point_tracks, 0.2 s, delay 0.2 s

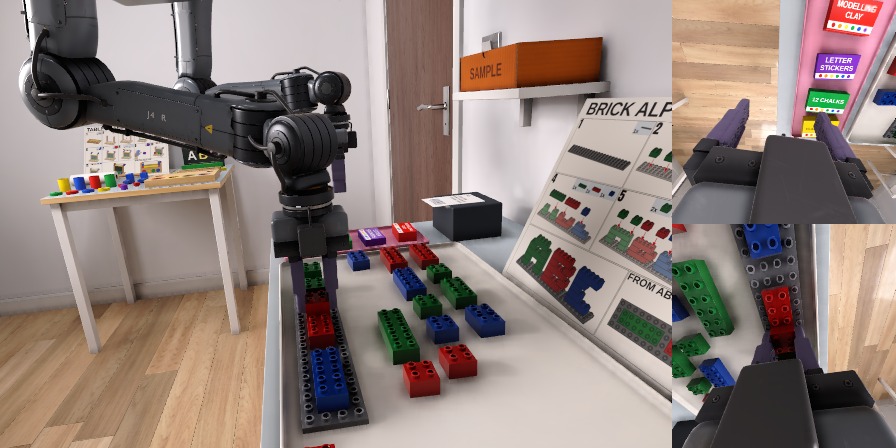R -27 102 570, 7 96 28, -99 10 -10, 30. L 8 -96 973, 7 96 28, 0 28 -96, 94. Base. Camera 1062, -7 -96 -28
0: (307.3, 212.6, 0.536)
1: (333.8, 295.6, 0.573)
2: (296.8, 300.1, 0.568)
10: (334.5, 128.8, 0.939)
11: (338.6, 186.6, 0.918)
12: (338.1, 177.4, 1.027)
base: (0.000, 0.000, 0.000)

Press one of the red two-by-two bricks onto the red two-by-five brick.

0: (307.3, 212.6, 0.537)
1: (338.8, 295.0, 0.573)
2: (291.7, 300.7, 0.567)
10: (334.3, 128.5, 0.939)
11: (338.4, 186.3, 0.918)
12: (337.9, 177.1, 1.028)
